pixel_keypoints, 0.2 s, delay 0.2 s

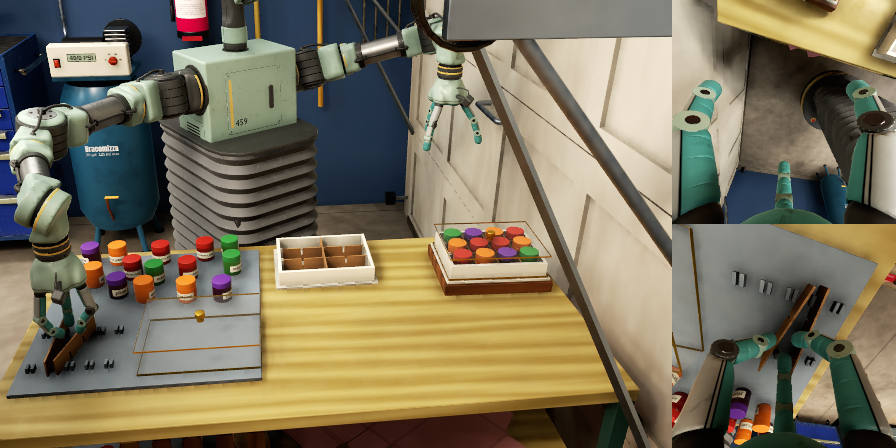R -486 185 1195, 0 89 45, -99 -6 12, 21, tips 0 -19 146, 16 9 147, -16 10 147. L 270 -217 1628, -1 89 45, -62 35 -70, 142, tips 0 82 147, 71 -41 147, -71 -41 147. Base. Camera 769, 0 -89 -45

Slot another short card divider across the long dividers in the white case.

R224568504248654503225650504t500500500i500500500m500500500 L611298500 B500500500
